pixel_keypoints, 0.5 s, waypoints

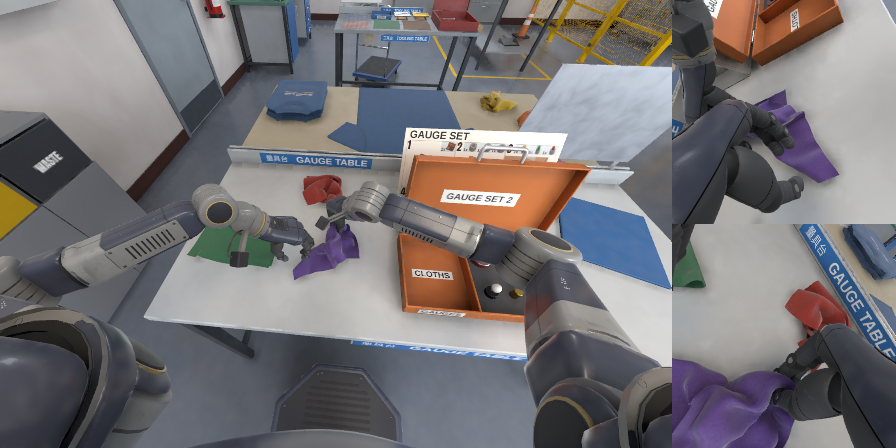R 3 9 703, 0 61 79, -49 -69 53, 0, tips 14 37 125, 25 48 125, 6 50 126, -10 43 56, -22 42 51. L -107 81 599, -1 61 79, -96 21 -17, 31, tips 15 -24 124, 23 -70 125, 6 -70 125, -10 -40 66, -21 -39 60. Base. Head 5 52. Camera 606, 0 -61 -79

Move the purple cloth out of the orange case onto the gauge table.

R500462500505513486495494513t502485499i499523500m500522499r500498508l501498506 L450504500446550499468541501t500500500i500500500m500500500r500500500l500500500 B500500500
